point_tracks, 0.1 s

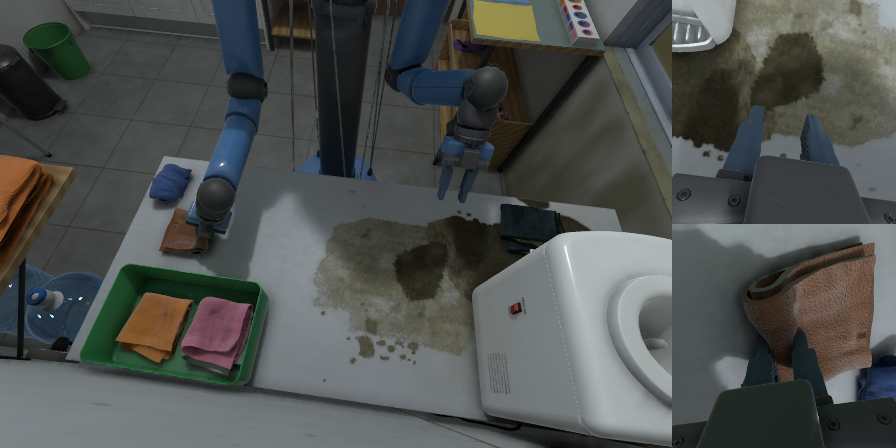R -359 20 847, -46 37 81, -88 -29 -37, 18. L 263 -67 702, -10 86 51, -99 -14 5, 36. Base. Camera 1540, 2 -46 -89
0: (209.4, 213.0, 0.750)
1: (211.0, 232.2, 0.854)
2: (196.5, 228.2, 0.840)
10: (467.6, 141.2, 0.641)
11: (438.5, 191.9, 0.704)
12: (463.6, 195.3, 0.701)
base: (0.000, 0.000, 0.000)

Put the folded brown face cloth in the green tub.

0: (207.9, 212.4, 0.747)
1: (208.9, 231.4, 0.851)
2: (197.5, 228.4, 0.840)
10: (467.5, 141.4, 0.641)
11: (438.4, 192.1, 0.704)
12: (463.5, 195.4, 0.701)
